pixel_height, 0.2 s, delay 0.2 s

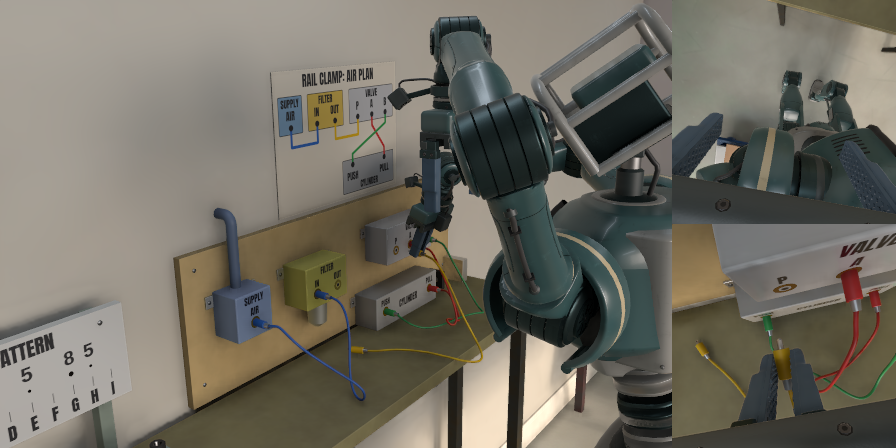R 170 480 1499, -28 93 23, 64 0 77, 14. L 160 221 942, 0 100 0, 64 0 77, 110. Base. Camera 677, -1 27 96, 100 3 0

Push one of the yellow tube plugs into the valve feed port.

R414251189499501499486 L454193455 B500500500
